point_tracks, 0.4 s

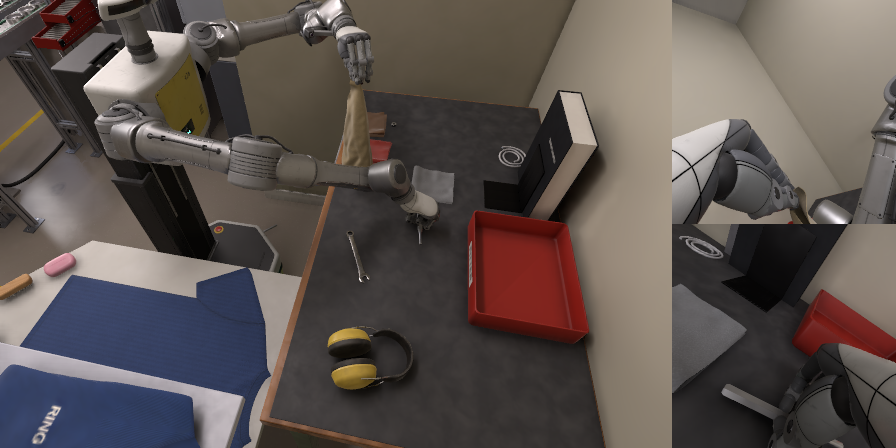R 245 -2 1134, 2 57 82, 98 15 -13, 0, tips 18 40 122, 19 62 124, 7 49 67, -11 46 60. L 53 -361 965, 20 97 12, -27 -6 96, 0, tips 18 -45 135, 18 -56 136, 6 -48 132, -11 -51 132. Base. Camera 1820, -1 -62 -78
0: (425.6, 196.9, 1.035)
1: (415.1, 221.8, 1.135)
2: (422.0, 222.8, 1.133)
3: (0.018, 0.040, 0.122)
4: (0.019, 0.062, 0.124)
5: (0.007, 0.049, 0.067)
6: (-0.011, 0.046, 0.060)
10: (346.9, 28.8, 0.951)
11: (355.0, 79.6, 0.975)
12: (357.6, 77.3, 0.956)
13: (0.018, -0.045, 0.135)
14: (0.018, -0.056, 0.136)
15: (0.006, -0.048, 0.132)
16: (-0.011, -0.051, 0.132)
base: (0.000, 0.000, 0.000)

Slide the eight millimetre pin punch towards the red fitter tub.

0: (425.6, 196.7, 1.035)
1: (415.1, 221.8, 1.135)
2: (422.0, 222.7, 1.133)
3: (0.015, 0.049, 0.119)
4: (0.020, 0.055, 0.120)
6: (-0.011, 0.046, 0.061)
10: (347.0, 28.7, 0.951)
11: (355.0, 79.6, 0.975)
12: (357.6, 77.2, 0.956)
13: (0.021, -0.074, 0.123)
14: (0.021, -0.038, 0.129)
15: (0.006, -0.046, 0.131)
16: (-0.011, -0.052, 0.132)
